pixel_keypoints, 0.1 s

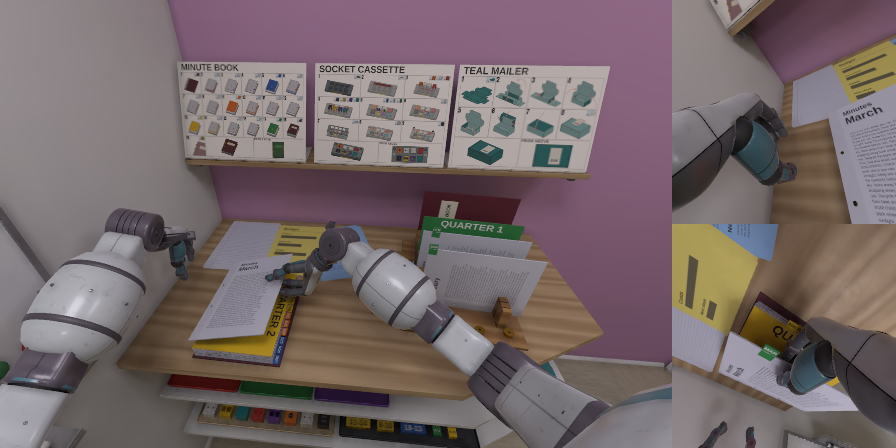R -182 163 869, -98 11 18, 19 85 49, 0, tips 21 49 153, 34 66 154, 10 67 154. L -430 117 860, -1 80 61, 25 59 -77, 52, tips 21 -22 153, 30 -94 154, 6 -94 154. Base. Head -26 34. Camera 734, 0 -83 -56

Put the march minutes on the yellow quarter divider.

R476578502435580502437587502t503525489i497489495m498488494 L336511500348575496351546504t500500500i500500500m500500500 B500500500
